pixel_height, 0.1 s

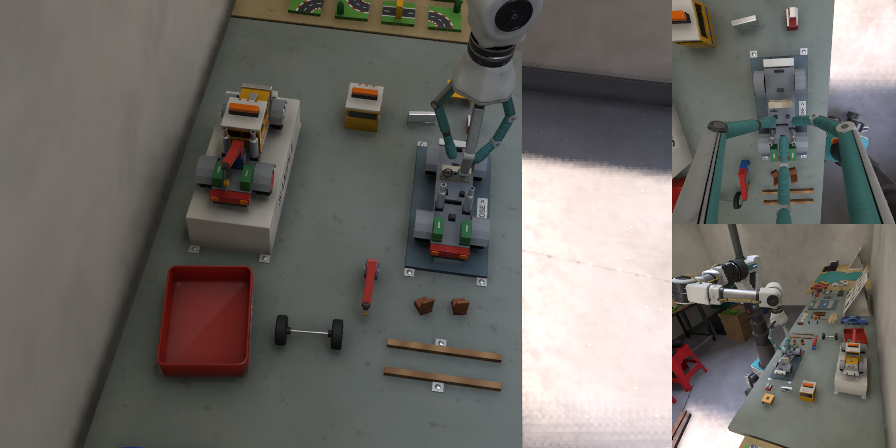R 222 903 829, 0 100 0, 76 0 -65, 28, tips 0 -20 199, 18 10 199, -18 10 200. Camera 1016, 3 79 61, 100 -3 0

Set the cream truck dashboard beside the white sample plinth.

R458161077500495500500t500500500i500500500m500500500
